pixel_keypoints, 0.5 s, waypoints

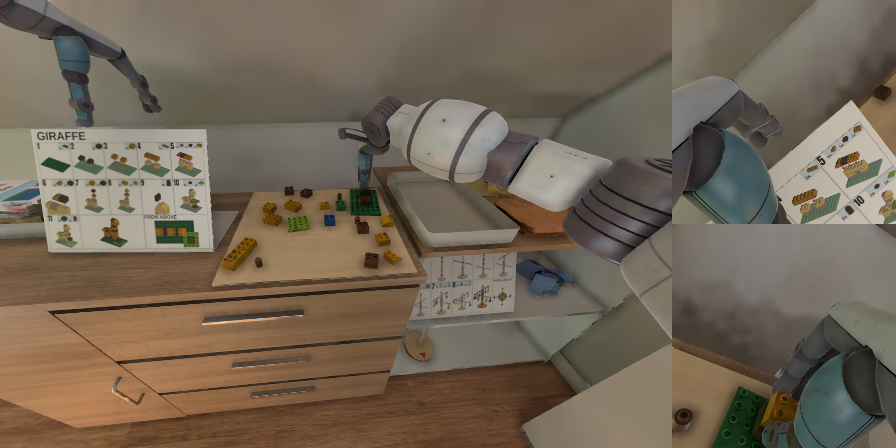R 93 -149 769, -4 78 62, 8 -61 78, 25, tips 22 33 153, 29 78 155, 5 79 154. L -437 -233 457, 0 80 59, -20 58 -79, 119, tips 21 14 152, 30 -130 154, 6 -130 154. Base. Camera 1251, 0 -80 -59

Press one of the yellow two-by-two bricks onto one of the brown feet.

R530385503526440510526434495t504531490i500479492m501491496 L247213499249339500315321499 B500500500
